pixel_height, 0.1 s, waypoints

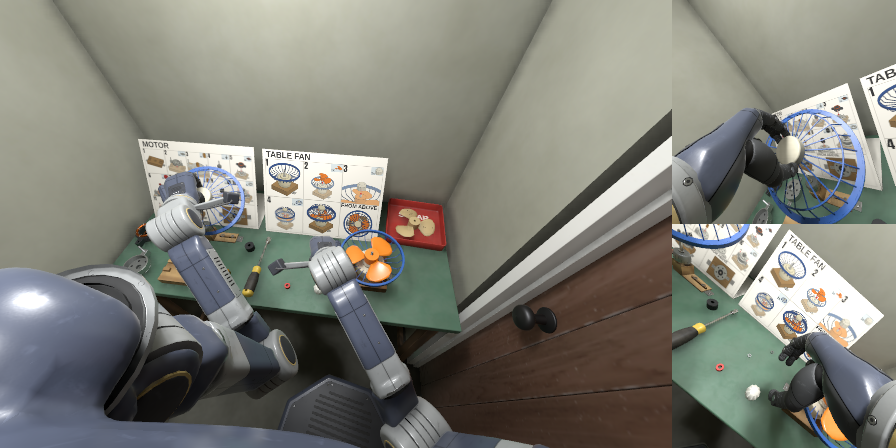R -51 580 324, -10 99 5, -8 -6 100, 48, tips 15 15 124, 23 78 125, 6 78 125, -10 40 66, -21 39 59. L -358 450 455, -20 84 50, 42 54 -73, 38, tips 15 -20 124, 24 -73 125, 6 -72 126, -10 -43 56, -22 -42 51. Base. Camera 740, 0 78 63, 100 0 0

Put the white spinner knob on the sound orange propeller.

R315278077497477489499t500501500i500500500m500499500r500500500l500500500 L199195291499500499485t504457483i497523493m500520492r500500500l501500500 B500500500
